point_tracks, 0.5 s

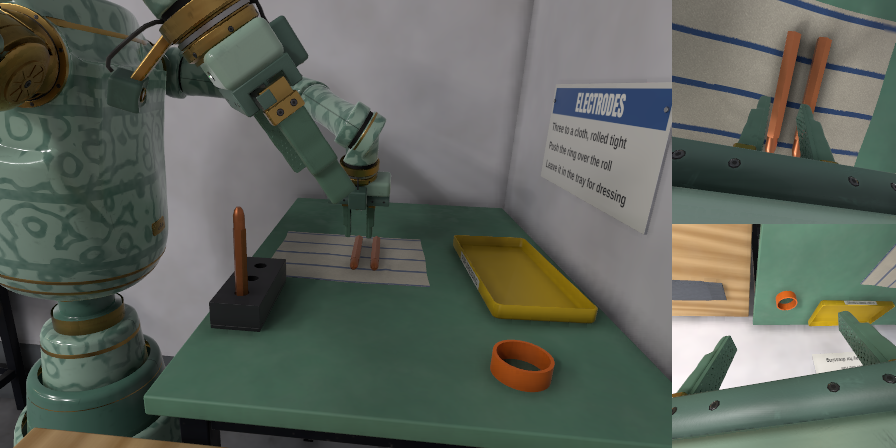R -19 -48 381, 53 74 43, -32 -30 90, 110. L 44 12 857, 2 81 59, 99 6 -11, 30. Base. Camera 1184, 3 -95 -30
0: (224.8, 40.6, 0.330)
1: (336.9, 183.8, 0.322)
2: (295.1, 155.5, 0.440)
10: (358.5, 175.3, 0.787)
11: (370.4, 229.9, 0.855)
12: (344.8, 228.3, 0.860)
base: (0.000, 0.000, 0.000)

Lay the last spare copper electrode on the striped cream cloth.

0: (224.7, 40.8, 0.330)
1: (336.7, 184.0, 0.323)
2: (295.0, 155.7, 0.440)
10: (338.2, 151.7, 0.744)
11: (344.4, 224.0, 0.760)
12: (313.5, 217.9, 0.776)
